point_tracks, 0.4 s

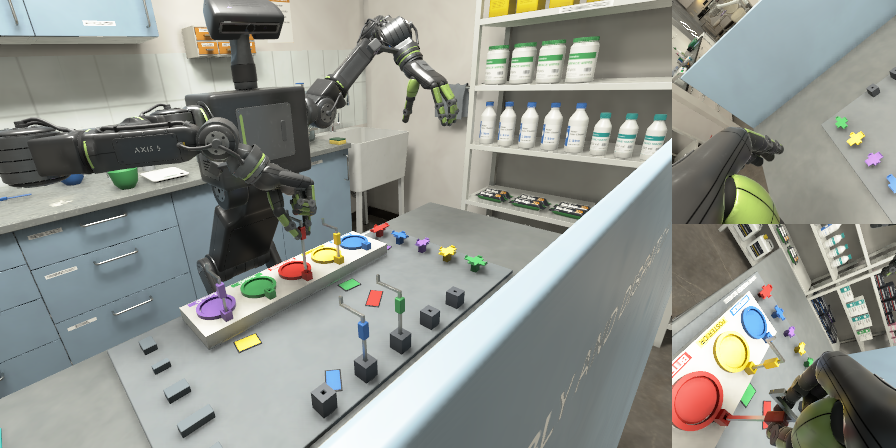R -64 12 700, 32 94 7, 75 -30 59, 1, tips 15 34 124, 16 55 126, 6 45 63, -10 43 56, -22 42 51. L 218 -256 890, 6 92 39, -67 -25 70, 96, tips 15 12 123, 21 -106 124, 4 -106 125, -13 -107 122, -28 -104 102. Base. Camera 423, -6 -92 -39
0: (280.8, 169.6, 0.691)
1: (297.1, 230.8, 0.694)
2: (306.1, 227.3, 0.706)
3: (0.015, 0.034, 0.124)
4: (0.016, 0.055, 0.126)
5: (0.006, 0.045, 0.063)
6: (-0.010, 0.043, 0.056)
7: (-0.022, 0.042, 0.051)
10: (425.8, 65.0, 0.844)
11: (405.1, 117.2, 0.931)
12: (444.8, 119.6, 0.850)
13: (0.015, 0.012, 0.123)
14: (0.021, -0.106, 0.124)
15: (0.004, -0.106, 0.125)
16: (-0.013, -0.107, 0.122)
17: (-0.028, -0.104, 0.102)
base: (0.000, 0.000, 0.000)

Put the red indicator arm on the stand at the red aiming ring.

0: (281.7, 174.7, 0.695)
1: (298.0, 235.5, 0.698)
2: (306.4, 232.2, 0.709)
3: (0.017, 0.048, 0.119)
4: (0.019, 0.040, 0.120)
10: (425.8, 65.1, 0.844)
11: (405.1, 117.3, 0.931)
12: (444.9, 119.6, 0.850)
